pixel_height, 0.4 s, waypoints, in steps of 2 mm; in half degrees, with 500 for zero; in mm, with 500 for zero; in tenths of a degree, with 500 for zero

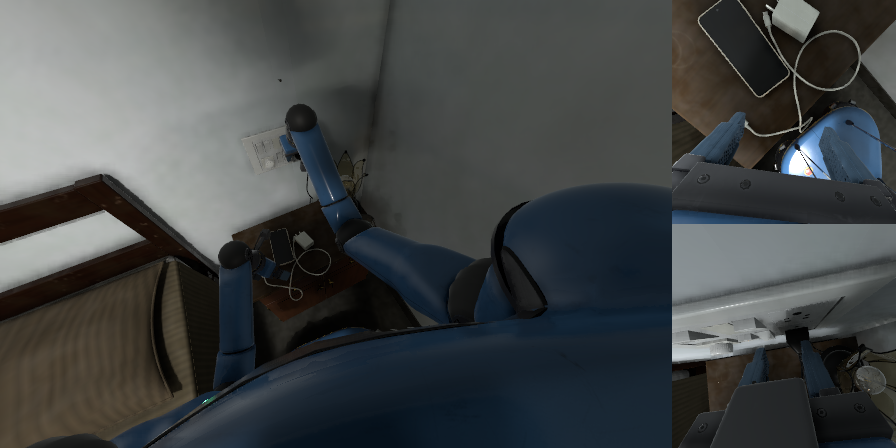R -140 512 621, -24 85 47, 89 0 46, 43. L -211 723 289, 17 96 22, 88 -5 -47, 94. Base. Camera 1426, 0 84 55, 100 0 0

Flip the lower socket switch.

R290161443502499501460 L273268352
